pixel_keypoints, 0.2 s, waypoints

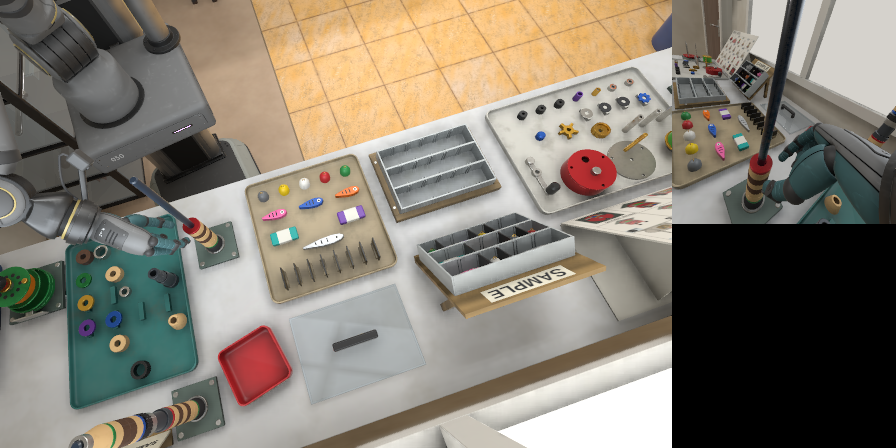R -268 15 582, 39 -4 92, 74 62 -28, 18, tips 13 18 105, 13 61 105, 5 36 62. Base. Camera 1419, -6 -35 -93

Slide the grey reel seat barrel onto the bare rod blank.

R220537475300519475310541476t500500500i500500500m500500500
